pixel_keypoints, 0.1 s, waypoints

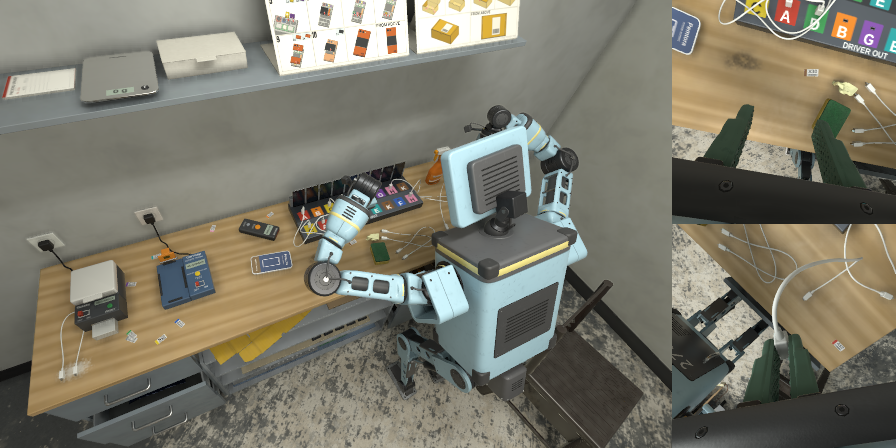R 557 -233 1360, -23 80 56, 17 -53 83, 10. L 59 -28 1214, -17 41 90, 91 -29 30, 56. Base. Camera 2036, 6 -62 -78

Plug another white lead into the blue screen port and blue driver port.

R653360475637403480635400473 L523464500525483500506492500
